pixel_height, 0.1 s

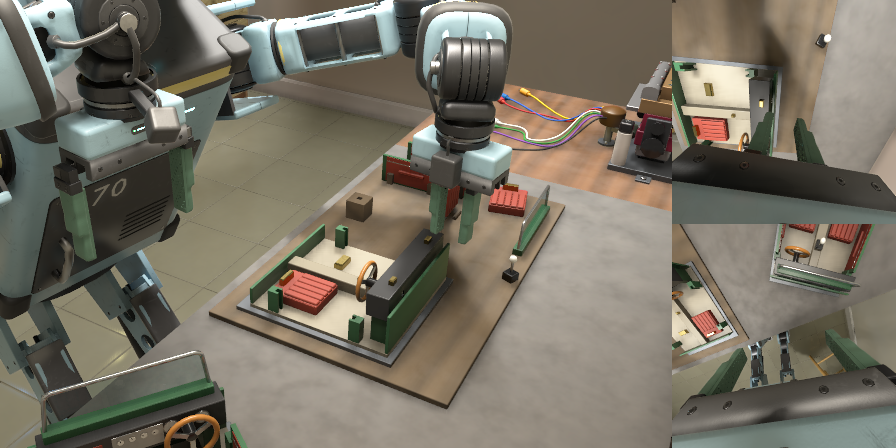R -190 372 624, 0 100 0, -62 0 -78, 110. L 159 473 794, 0 100 0, 80 0 -60, 30. Base. Camera 609, 1 51 86, 100 -2 0

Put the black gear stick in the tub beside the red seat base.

R135220237 L481224125500511499500 B500500500
